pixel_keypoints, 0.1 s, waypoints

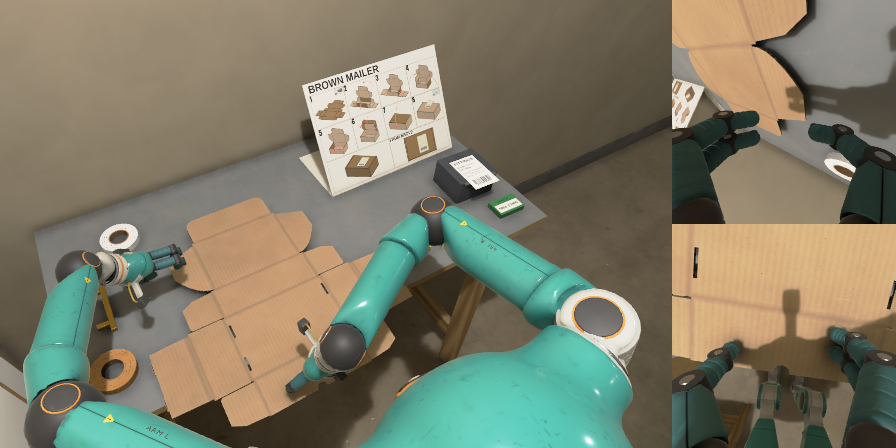R -44 289 981, -23 40 88, 75 -51 43, 100, tips 0 -59 146, 12 58 147, -12 59 146. L -368 96 1066, 32 6 95, -84 47 25, 48, tips 0 33 129, 12 -32 130, -12 -32 131. Base. Camera 930, 1 -68 -74

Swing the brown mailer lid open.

R490702513454744512500689511t500500500i500500500m500500500 L290567513320577511341545511t500500500i500500500m500500500 B500501500
